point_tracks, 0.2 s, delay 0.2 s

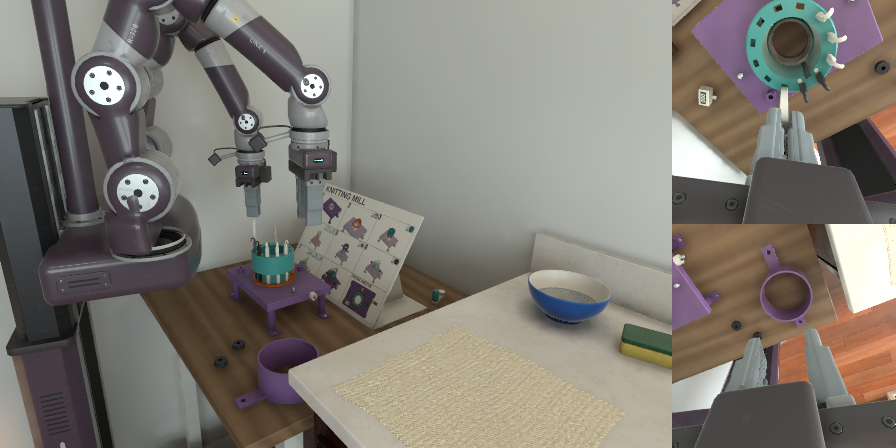R -48 -17 819, -2 95 32, 37 30 -88, 36. L -206 -32 1138, -1 95 32, -15 32 -94, 7. Base. Camera 599, 1 -95 -32
0: (308.2, 147.1, 0.781)
1: (303.5, 209.3, 0.844)
2: (313.6, 218.3, 0.795)
10: (250.1, 162.8, 1.099)
11: (250.9, 211.8, 1.125)
12: (254.4, 208.6, 1.151)
base: (0.000, 0.000, 0.000)

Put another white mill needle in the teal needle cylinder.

0: (308.1, 147.1, 0.781)
1: (303.4, 209.3, 0.844)
2: (313.4, 218.3, 0.794)
10: (250.3, 165.1, 1.101)
11: (251.6, 213.5, 1.130)
12: (254.2, 211.1, 1.149)
